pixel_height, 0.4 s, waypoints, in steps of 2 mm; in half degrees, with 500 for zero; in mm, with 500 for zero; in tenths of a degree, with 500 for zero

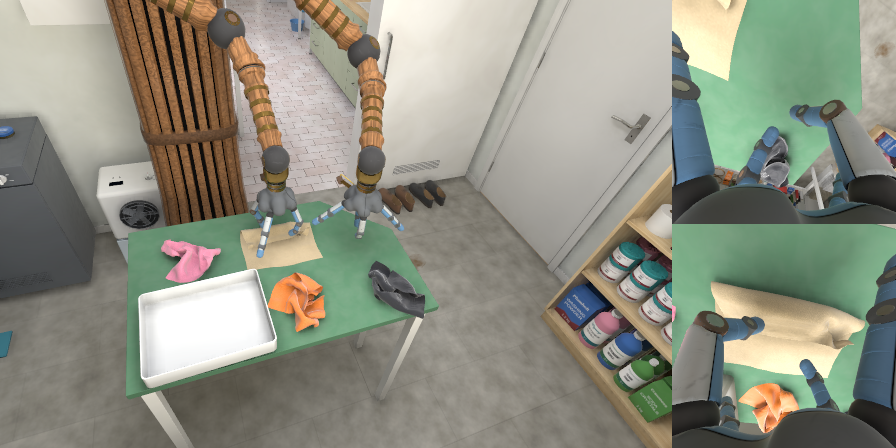R -114 954 918, 0 100 -2, 96 -1 -27, 81, tips 0 -51 179, 145 0 158, 0 50 179, -146 0 157. L 162 916 905, 0 100 0, 0 0 100, 30, tips 0 25 179, 146 0 158, 0 -25 179, -146 0 157. Base. Camera 1860, 7 70 71, 100 -9 0

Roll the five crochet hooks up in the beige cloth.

R276224454501531500499t500500500i501500499m500500500r500500500 L358227472500493499501t500501500i499500500m500500500r501500500
